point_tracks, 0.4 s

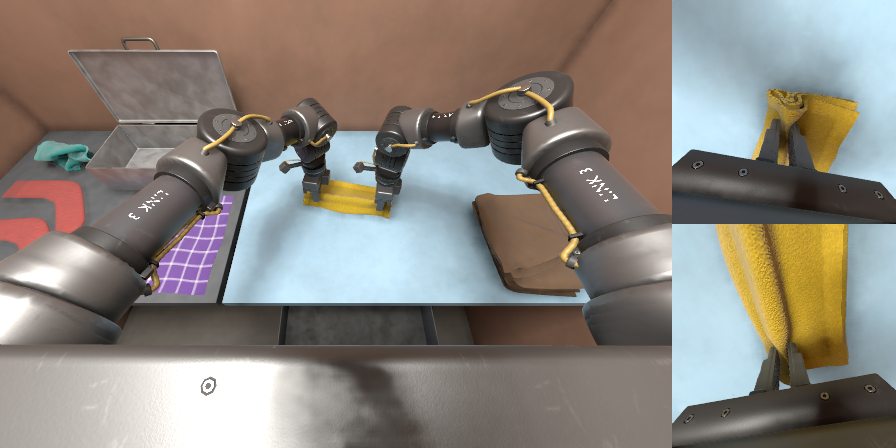R 142 -62 783, 0 54 84, 18 -83 53, 13. L -63 -93 805, 0 54 84, 18 -83 53, 13. Base. Head 0 57. Camera 1503, 0 -54 -84
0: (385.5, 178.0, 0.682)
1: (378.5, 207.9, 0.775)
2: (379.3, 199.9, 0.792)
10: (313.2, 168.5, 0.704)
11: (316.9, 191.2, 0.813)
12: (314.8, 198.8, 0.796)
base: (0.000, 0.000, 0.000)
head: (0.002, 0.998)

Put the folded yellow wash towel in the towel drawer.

0: (390.3, 173.4, 0.650)
1: (382.7, 204.7, 0.744)
2: (383.0, 197.9, 0.758)
10: (312.9, 165.4, 0.667)
11: (316.5, 190.2, 0.775)
12: (315.0, 196.6, 0.761)
